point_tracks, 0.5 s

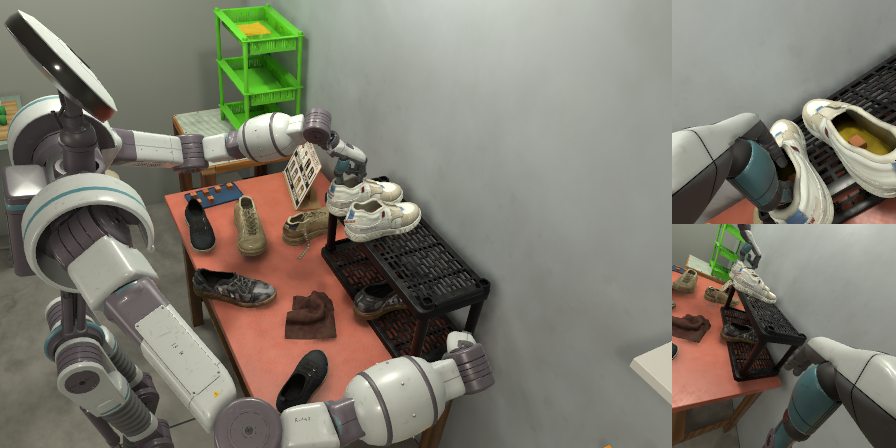R 273 350 1382, -2 68 73, 31 -69 65, 119, tips 21 -12 152, 30 128 154, 6 128 155. L 44 -128 1883, -6 79 61, -89 22 -39, 14, tips 22 -34 153, 23 -82 155, 9 -55 81. Base. Camera 1399, 7 -79 -61
0: (458.4, 343.7, 1.295)
1: (444.4, 396.4, 1.337)
2: (454.8, 346.1, 1.428)
3: (0.021, -0.012, 0.152)
4: (0.030, 0.128, 0.154)
5: (0.006, 0.128, 0.155)
10: (351.5, 151.4, 1.811)
11: (343.8, 184.6, 1.877)
12: (353.2, 182.6, 1.890)
13: (0.022, -0.034, 0.153)
14: (0.023, -0.082, 0.155)
15: (0.009, -0.055, 0.081)
base: (0.000, 0.000, 0.000)

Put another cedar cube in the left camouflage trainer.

0: (458.3, 343.6, 1.295)
1: (444.3, 396.3, 1.337)
2: (454.7, 346.1, 1.428)
5: (0.006, 0.129, 0.155)
10: (349.1, 130.4, 1.766)
11: (340.9, 165.3, 1.831)
12: (351.2, 163.1, 1.846)
13: (0.022, -0.031, 0.153)
14: (0.023, -0.085, 0.154)
15: (0.008, -0.054, 0.093)
